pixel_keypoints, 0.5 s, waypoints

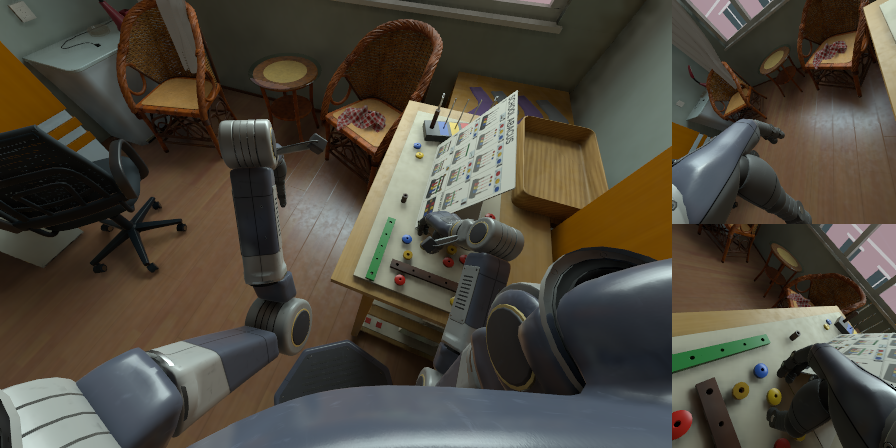R 252 46 679, 0 53 85, -18 -83 52, 42, tips 15 18 124, 24 75 126, 6 75 126, -10 40 66, -21 39 59. L -132 -98 589, 0 54 84, 20 83 -53, 96, tips 15 12 123, 23 -106 124, 6 -106 125, -10 -40 66, -21 -39 60. Base. Head -11 57. Camera 688, 0 -54 -84

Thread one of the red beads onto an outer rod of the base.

R656516458636564466628536462t500500500i500500500r500500500l500500500 L433376500446465500442412500t500500500i500500500m500500500r500500500l500501501 B500500500 E499500
